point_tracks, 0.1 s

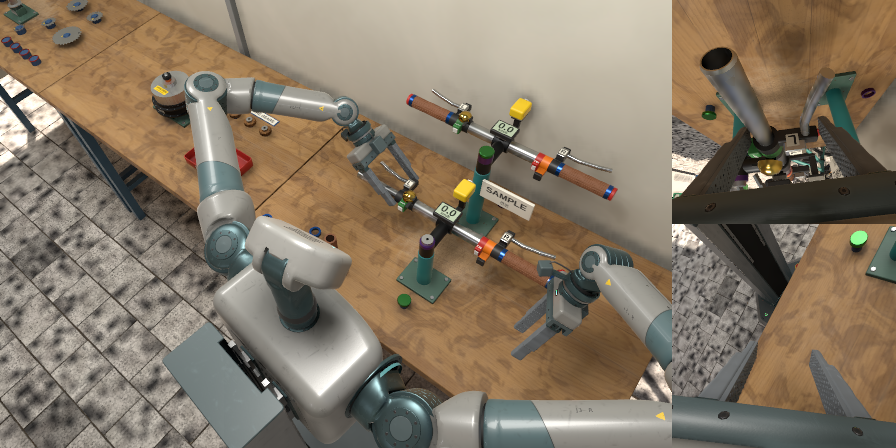R 398 249 1137, -39 67 63, 34 -54 77, 71. L 176 -93 1402, 61 75 27, 64 -66 39, 91. Base. Camera 1279, -9 -57 -82
0: (555.8, 307.1, 1.061)
1: (517.9, 354.0, 1.102)
2: (520.7, 324.0, 1.172)
10: (374.8, 152.7, 1.370)
11: (413.4, 175.0, 1.424)
12: (388.6, 201.5, 1.380)
base: (0.000, 0.000, 0.000)

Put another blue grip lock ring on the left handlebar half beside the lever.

0: (556.1, 307.3, 1.061)
1: (518.2, 354.2, 1.102)
2: (521.0, 324.2, 1.172)
10: (368.5, 143.5, 1.361)
11: (407.6, 166.3, 1.416)
12: (382.4, 192.7, 1.372)
